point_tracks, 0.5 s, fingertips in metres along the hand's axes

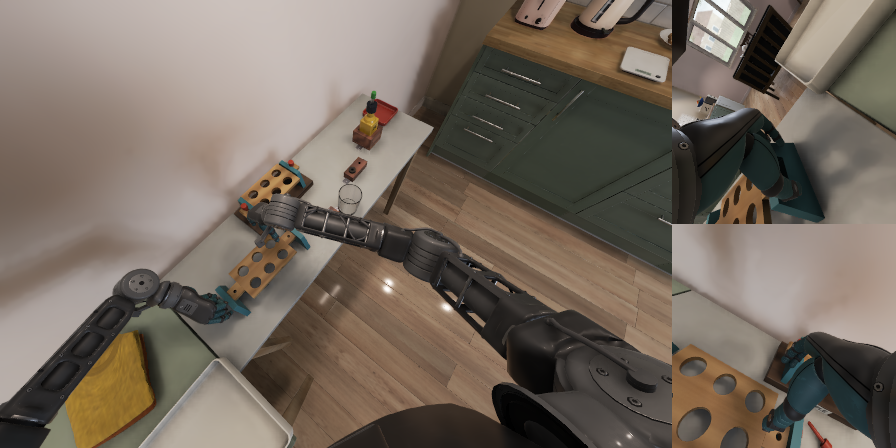R -225 19 718, -5 48 87, -78 -57 27, 83, tips 15 -2 125, 24 96 126, 7 96 125, -10 41 64. L -350 248 683, 22 15 96, -78 -56 26, 40, tips 15 -9 124, 15 -84 125, 7 -44 74, -10 -40 66. Base. Camera 1655, 0 -43 -90
0: (254.9, 208.7, 0.613)
1: (276.1, 238.3, 0.704)
2: (253.8, 219.8, 0.732)
3 thumb: (0.015, -0.002, 0.125)
4 index: (0.024, 0.096, 0.126)
5 middle: (0.007, 0.096, 0.125)
6 ring: (-0.010, 0.041, 0.064)
10: (186.5, 313.7, 0.567)
11: (213.8, 297.9, 0.691)
12: (226.5, 310.8, 0.675)
13 thumb: (0.015, -0.009, 0.124)
14 index: (0.015, -0.084, 0.125)
15 middle: (0.007, -0.044, 0.074)
16 ring: (-0.010, -0.040, 0.066)
base: (0.000, 0.000, 0.000)

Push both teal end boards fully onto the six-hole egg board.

0: (290.7, 185.3, 0.652)
1: (302.3, 219.9, 0.733)
2: (279.7, 202.8, 0.761)
3 thumb: (0.016, -0.002, 0.125)
5 middle: (0.006, 0.096, 0.125)
6 ring: (-0.010, 0.041, 0.066)
10: (186.6, 313.7, 0.567)
11: (213.9, 298.0, 0.691)
12: (226.6, 310.8, 0.675)
13 thumb: (0.015, -0.010, 0.124)
14 index: (0.015, -0.083, 0.125)
15 middle: (0.007, -0.044, 0.073)
16 ring: (-0.010, -0.041, 0.065)
